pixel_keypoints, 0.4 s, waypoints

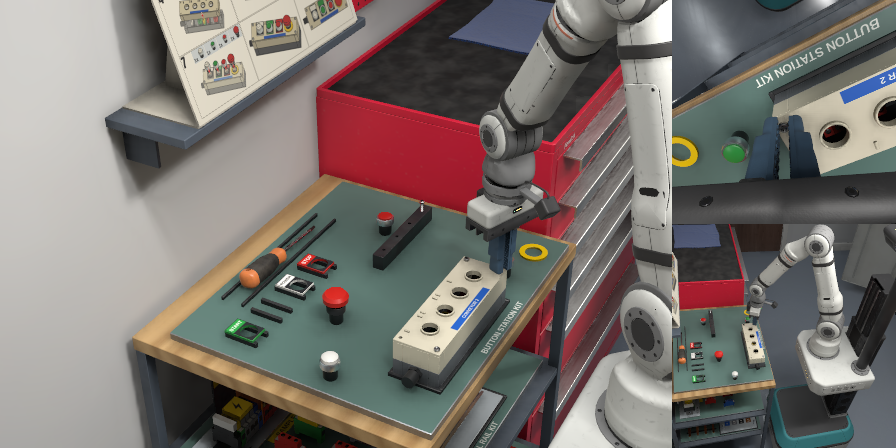R 247 58 1573, 3 83 56, -80 35 -49, 8. Base. Camera 1799, -3 -84 -54

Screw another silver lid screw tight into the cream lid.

R668458501669561495656558507 B500500500
